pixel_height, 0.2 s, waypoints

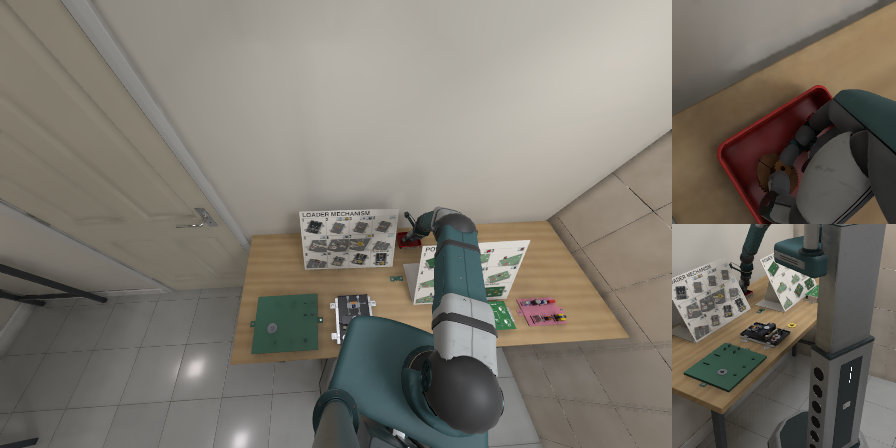R 351 1003 560, -52 85 -8, 78 51 37, 2, tips 18 34 106, 19 57 108, 6 44 66. Base. Head 20 56. Camera 1004, 0 83 55, 100 0 0

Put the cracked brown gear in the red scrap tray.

R404241001500500500502t500498500i499502500m500500500 B500500500
